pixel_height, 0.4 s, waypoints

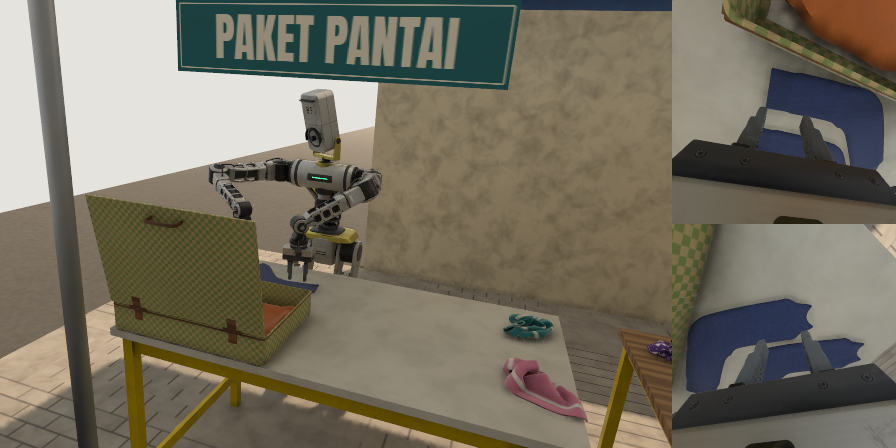R -344 707 1835, 0 100 0, -44 0 90, 47. L -105 707 1664, 0 100 0, -98 0 17, 47. Base. Camera 808, 2 28 96, 100 -6 0

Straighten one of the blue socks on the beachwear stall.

R242276015 L294297015500500500500 B500500500
